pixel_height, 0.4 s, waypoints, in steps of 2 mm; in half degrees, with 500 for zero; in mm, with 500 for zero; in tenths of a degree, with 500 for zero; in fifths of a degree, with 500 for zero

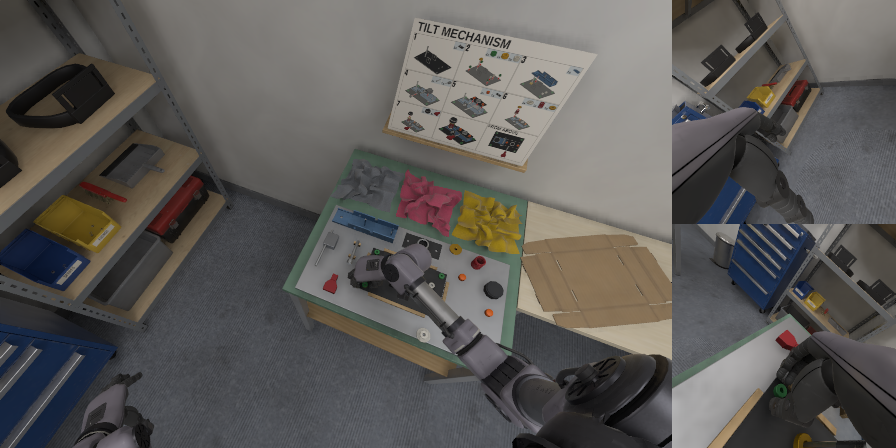R 89 873 286, 1 100 0, -99 1 16, 27, tips 15 26 124, 22 68 125, 5 68 125, -12 42 61, -27 39 56. L -448 779 -23, 0 100 0, 58 0 -81, 96, tips 15 12 123, 26 -105 124, 5 -106 125, -16 -106 122, -40 -102 103. Base. Head -36 60. Camera 1668, 0 87 50, 100 0 0

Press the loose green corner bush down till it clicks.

R364282405501500508499t500501500i500499500m500500500r500498505l500499503 L140401444 B500500500 E500500
